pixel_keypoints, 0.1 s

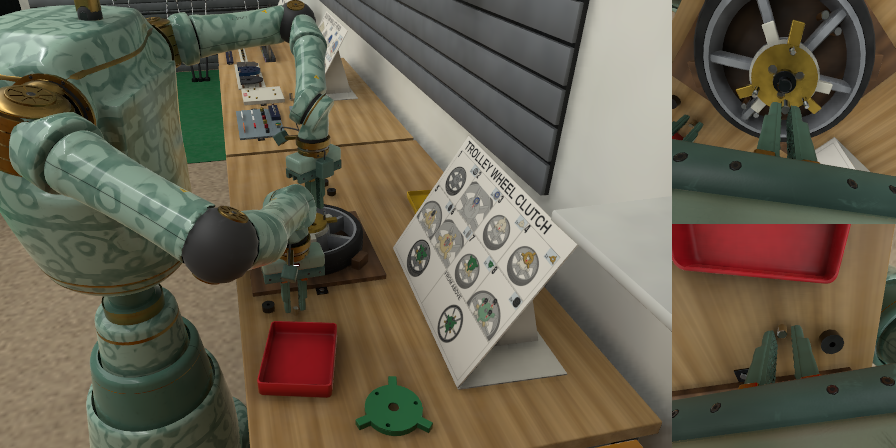R -79 153 1050, 0 86 51, -97 13 -22, 17. L -43 -43 1166, 2 86 51, 75 -35 56, 8. Base. Camera 679, -1 -86 -51

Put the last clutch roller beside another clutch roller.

R455521491467598491448603491 L482369529487444526480448530 B500500500
